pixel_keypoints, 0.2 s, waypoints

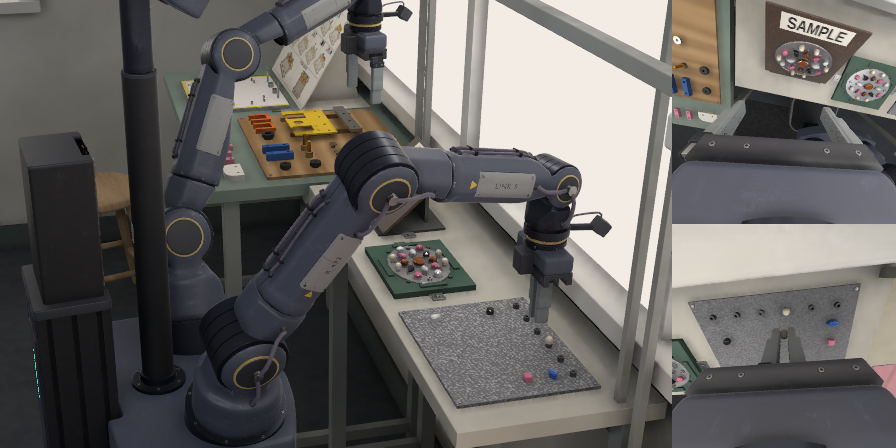R 320 139 1635, -1 91 41, 23 40 -89, 10. L 55 -268 2059, -1 91 41, 37 38 -85, 110. Base. Camera 857, 1 -91 -41

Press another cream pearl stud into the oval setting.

R681507526672603522677611528 L528209500 B500500500
